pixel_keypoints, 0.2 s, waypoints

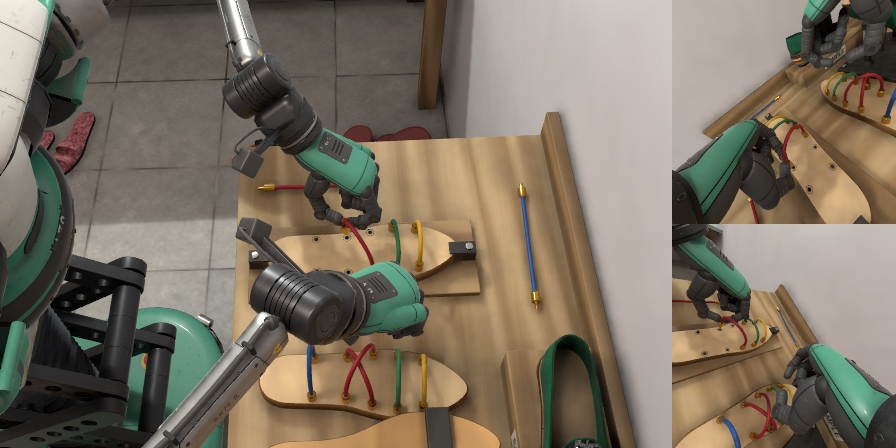R 45 110 901, 3 54 84, 80 -52 31, 8, tips 17 31 106, 18 63 108, 6 43 74, -10 41 66, -21 39 59. L 14 2 1039, 4 69 73, -97 -15 20, 0, tips 18 -36 106, 19 -52 108, 7 -44 67, -10 -42 60, -22 -40 54. Base. Camera 1813, -3 -54 -84

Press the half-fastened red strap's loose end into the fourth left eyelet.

R541567500527657499550633500t500500500i500499500m500500500r500500500l499500500 L507401505502502505520506504t500497498i501504498m500500499r500500499l500500500 B500500500
